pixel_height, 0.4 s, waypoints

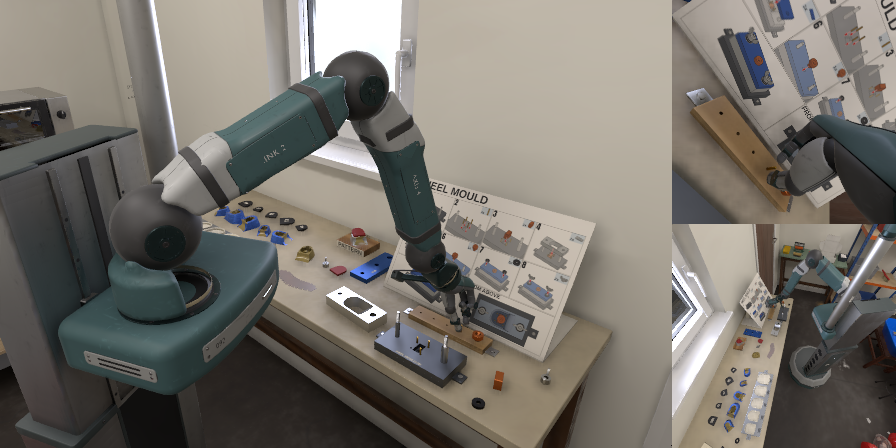R 265 642 847, 18 97 -17, 68 0 73, 8, tips 15 30 125, 16 63 126, 6 44 74. Base. Camera 682, -1 43 90, 100 2 0

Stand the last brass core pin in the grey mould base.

R461323034500500499498t500503500i500497500m500500500 B500500500
